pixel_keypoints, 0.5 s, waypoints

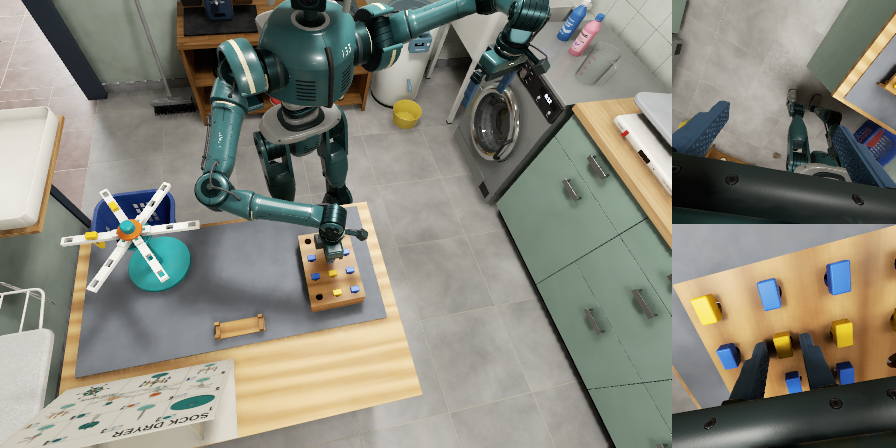R -22 89 1074, -8 48 87, 22 86 -46, 34. L 380 -332 915, -7 48 87, -87 40 -29, 110. Base. Camera 1070, 7 -49 -87

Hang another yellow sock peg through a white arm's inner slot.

R494517506490532505494556505 B500500500
